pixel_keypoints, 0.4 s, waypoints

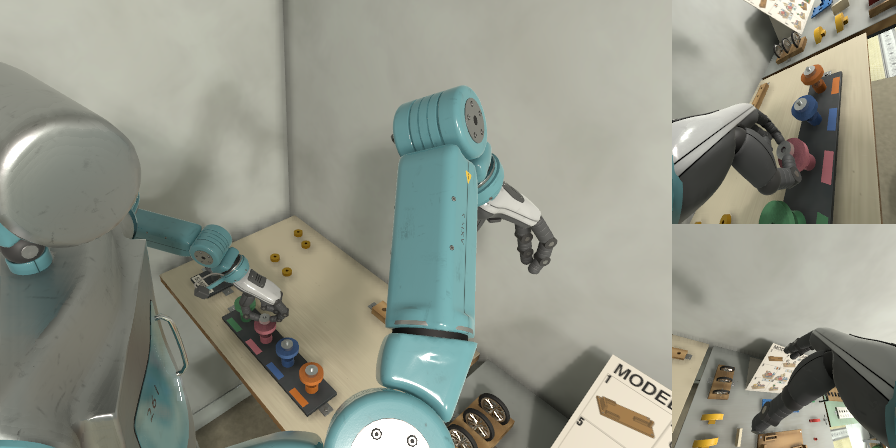R 189 51 580, -3 81 59, 98 -10 19, 96, tips 15 -12 123, 21 106 124, 4 106 125. L -160 219 1054, -3 81 59, -100 -7 4, 10, tips 18 -29 106, 18 -64 108, 7 -45 63. Base. Camera 1670, 3 -81 -59

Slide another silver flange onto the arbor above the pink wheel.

R674435500 L426589505425646505434647505t500496498i501506497m500500500 B500500500
